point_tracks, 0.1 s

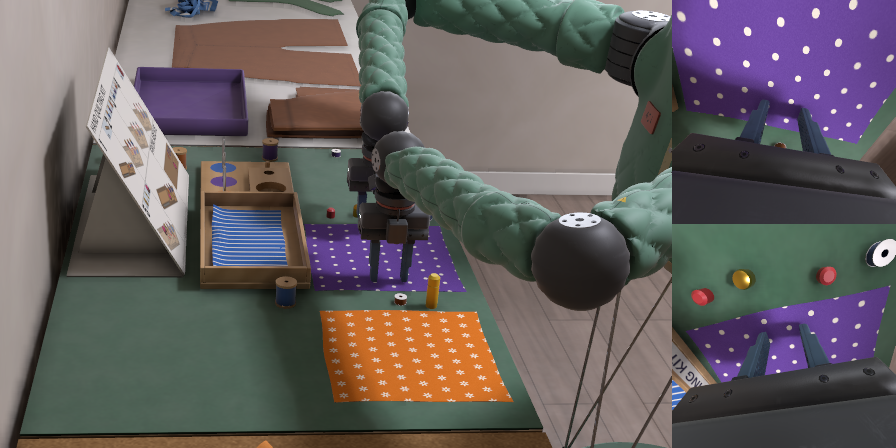R 71 0 2051, -6 90 43, 99 1 11, 41. L 89 83 1882, -6 90 43, 99 1 11, 40. Camera 891, 6 -90 -43
0: (379.0, 162.1, 2.000)
1: (357.5, 222.5, 2.048)
2: (390.5, 223.0, 2.055)
10: (394.1, 207.6, 1.830)
11: (405.8, 272.5, 1.885)
12: (370.5, 272.3, 1.878)

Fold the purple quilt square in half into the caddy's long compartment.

0: (379.2, 163.5, 2.001)
1: (357.8, 223.9, 2.048)
2: (390.7, 224.3, 2.055)
10: (393.8, 208.9, 1.831)
11: (405.6, 273.7, 1.886)
12: (370.2, 273.5, 1.879)
